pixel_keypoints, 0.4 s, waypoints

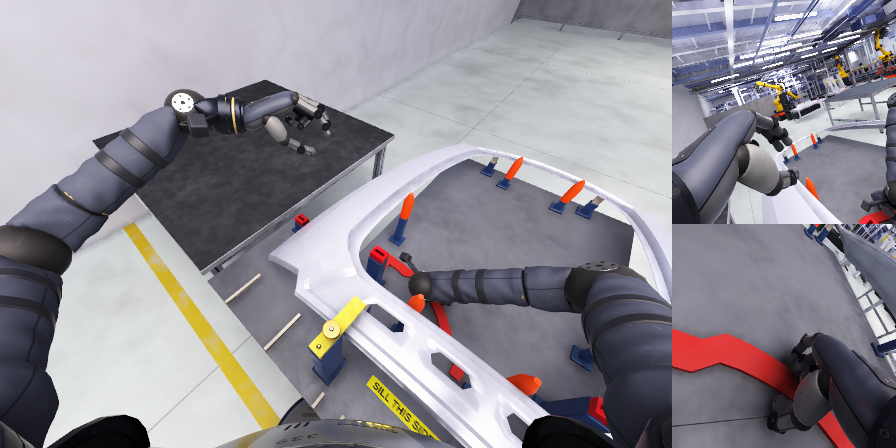R 309 239 795, 0 64 77, 93 -29 24, 29, tips 16 17 107, 16 77 107, 7 44 74, -10 40 66, -21 39 59. L -37 -163 477, 72 47 51, -65 71 26, 30, tips 15 -24 124, 24 -69 125, 6 -70 125, -10 -40 66, -21 -39 60. Base. Head 0 50. Camera 759, 0 -64 -77

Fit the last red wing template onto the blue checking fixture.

R606583502588612503598605500t501504499i501493501m500500500r500500500l500500500 L427306502471391503489357500t500500500i500500500m500501500r500500500l500500499 B500500500
